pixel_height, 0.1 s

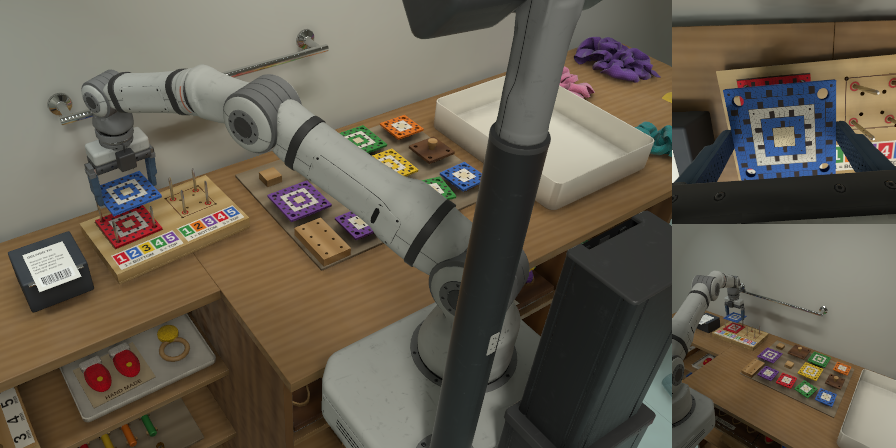R -405 871 1138, -3 100 5, 80 -1 60, 103. Base. Camera 994, 1 64 77, 100 -2 0

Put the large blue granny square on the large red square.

R121195110500500500490 B500500500
